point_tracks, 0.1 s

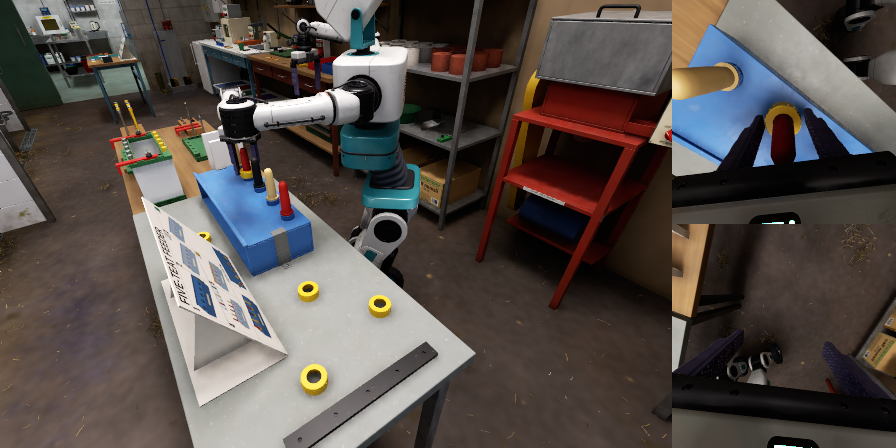R -134 -640 1566, 4 82 57, 67 -45 59, 128. L -316 -188 1182, 4 82 57, 98 7 -17, 65. Base. Camera 643, -4 -82 -57
0: (304.5, 60.6, 1.497)
1: (295.3, 91.7, 1.523)
2: (317.8, 85.3, 1.610)
10: (239.9, 138.3, 1.114)
11: (258.1, 171.1, 1.175)
12: (235.9, 170.2, 1.190)
base: (0.000, 0.000, 0.000)

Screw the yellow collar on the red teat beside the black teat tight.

0: (304.6, 60.8, 1.498)
1: (295.5, 91.9, 1.523)
2: (317.9, 85.4, 1.611)
10: (239.9, 138.5, 1.114)
11: (258.9, 168.8, 1.191)
12: (234.9, 172.7, 1.174)
